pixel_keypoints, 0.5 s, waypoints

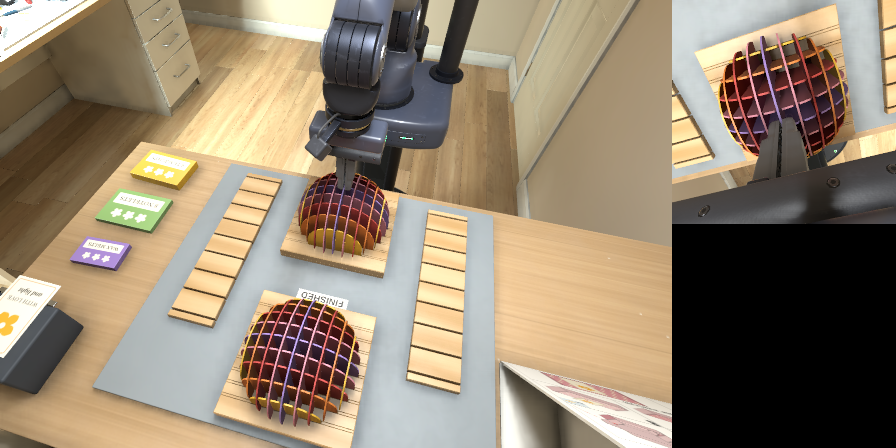R 16 -74 622, -2 60 80, -97 -21 13, 1. Base. Camera 1441, 2 -60 -80

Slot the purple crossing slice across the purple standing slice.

R512350499518438498498431501 B500500500
